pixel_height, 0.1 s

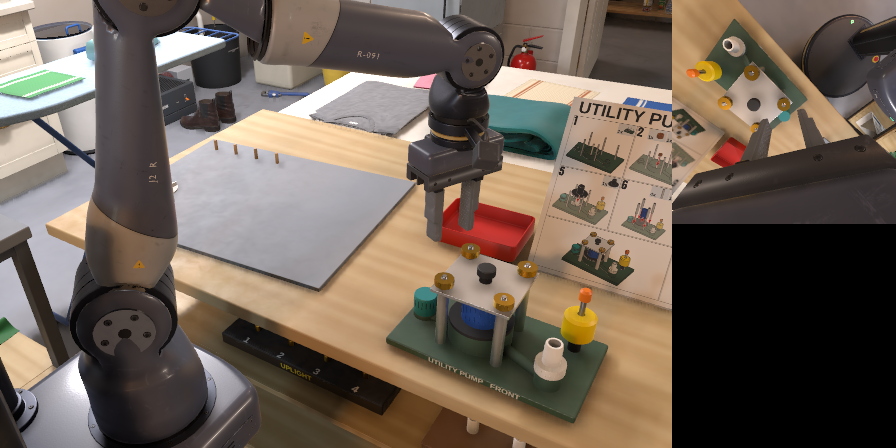R 132 428 678, 0 100 0, -88 -1 -48, 40. Base. Camera 651, -2 53 85, 100 4 0

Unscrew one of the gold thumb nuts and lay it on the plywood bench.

R449227216500552500500
